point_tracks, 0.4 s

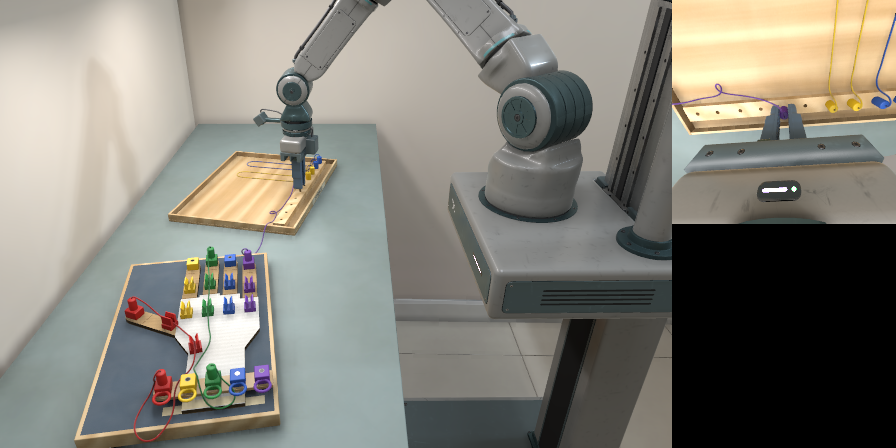R -86 -99 1252, 1 87 50, 23 -49 84, 11. Base. Camera 569, -1 -87 -49
0: (296.0, 131.9, 1.192)
1: (296.4, 183.6, 1.239)
2: (300.2, 178.0, 1.265)
base: (0.000, 0.000, 0.000)

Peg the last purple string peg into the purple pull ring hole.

0: (291.2, 112.1, 1.141)
1: (292.5, 165.8, 1.192)
2: (295.1, 162.3, 1.209)
